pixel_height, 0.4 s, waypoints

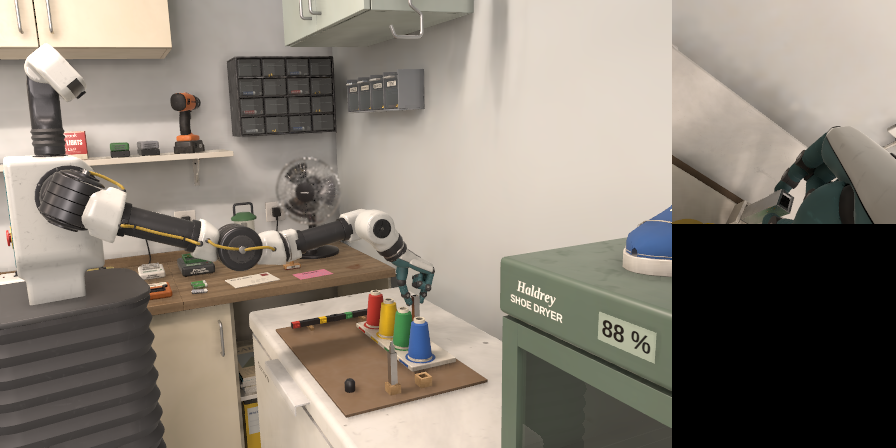R 173 438 1296, 2 100 1, 93 -2 37, 8, tips 15 31 124, 16 62 126, 7 45 63, -10 43 56, -22 42 51. Base. Camera 545, -1 19 98, 100 4 0

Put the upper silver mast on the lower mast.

R414298107500500500507t499496500i499506500m500499509r500498506l500497506 B500500500
